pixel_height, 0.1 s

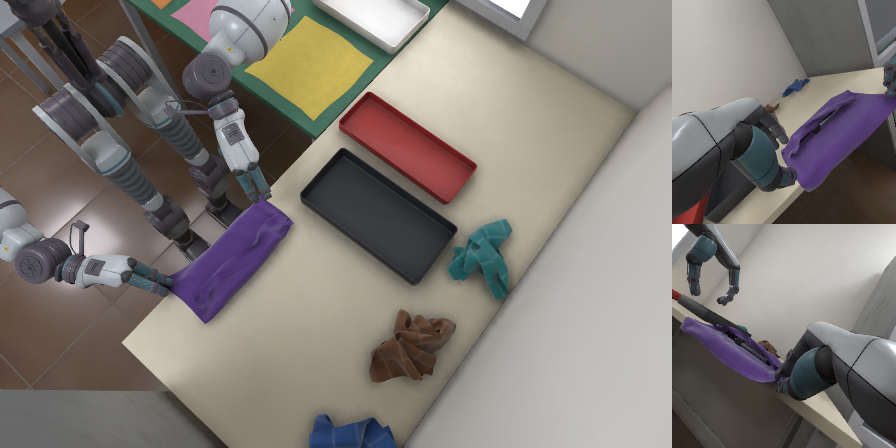R -385 1029 230, 72 67 -18, 65 -74 -17, 0, tips 21 46 154, 30 61 154, 6 58 153. L -189 961 442, 15 95 -27, -49 31 81, 45, tips 21 -25 153, 30 -91 154, 6 -91 155. Base. Camera 1047, 0 94 34, 100 0 0

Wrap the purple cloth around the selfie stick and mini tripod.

Rt503524492i499487495m501497499 L251185086500500500501t500500500i500500500m500500500 B500500500
